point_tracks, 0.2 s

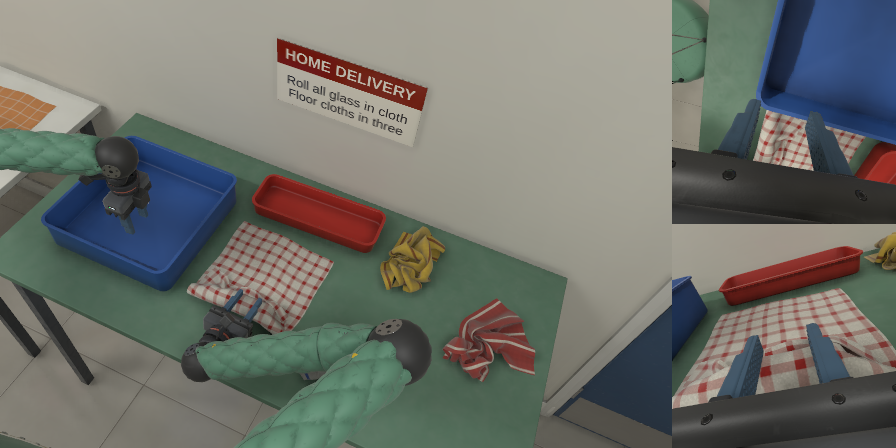R -221 190 1393, 41 -59 70, 90 38 -21, 44. L -474 -8 1306, -8 62 78, 34 -72 61, 46. Camera 2140, 8 -62 -78
0: (221.5, 332.8, 1.309)
1: (236.7, 293.1, 1.399)
2: (258.8, 303.4, 1.386)
10: (124.4, 185.3, 1.212)
11: (143.0, 209.9, 1.326)
12: (127.5, 229.6, 1.286)

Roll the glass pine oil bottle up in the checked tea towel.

0: (221.7, 333.5, 1.312)
1: (236.7, 293.8, 1.402)
2: (258.8, 304.1, 1.389)
10: (124.5, 185.1, 1.212)
11: (143.1, 209.6, 1.325)
12: (127.6, 229.4, 1.285)
